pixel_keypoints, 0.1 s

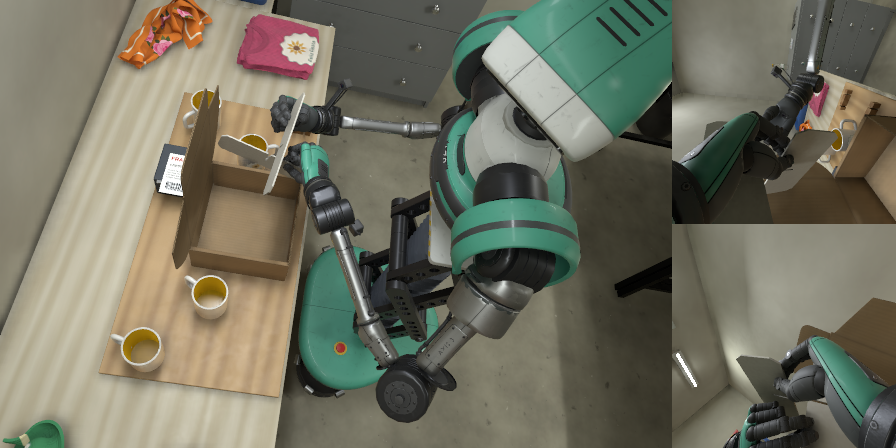R -96 -212 1055, 0 51 -86, -86 -44 -27, 0, tips 16 40 124, 24 54 125, 9 52 125, -10 43 56, -22 42 51. L -97 -128 1090, -72 -14 68, -39 90 -22, 0, tips 15 -39 124, 24 -52 125, 6 -51 125, -10 -42 56, -22 -42 51. Base. Camera 1242, 19 -43 -88

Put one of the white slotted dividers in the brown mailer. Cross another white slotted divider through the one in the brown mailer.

R453326507455354506444344504t502519492i498491497m497488494r500499501l501499501 L494414500t502482493i498509496m499509495r500500500l500500500 B500500500
